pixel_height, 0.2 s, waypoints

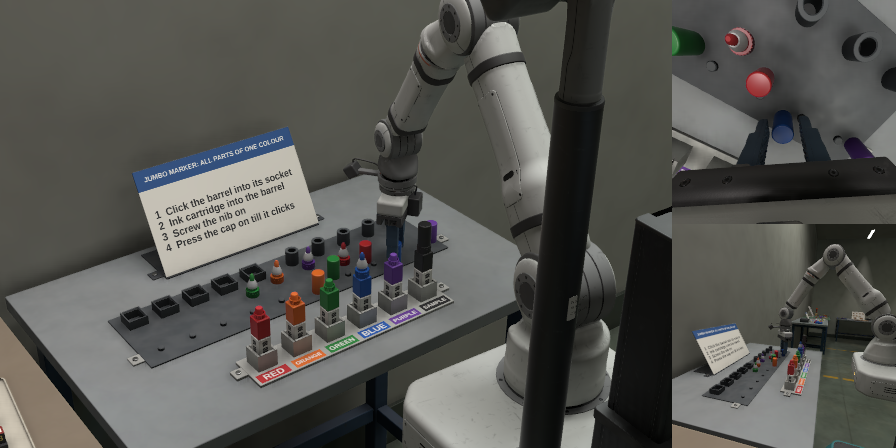R 102 1004 1678, -1 100 0, 29 0 96, 34. Base. Camera 1036, 0 49 87, 100 1 0

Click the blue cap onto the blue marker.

R394247027
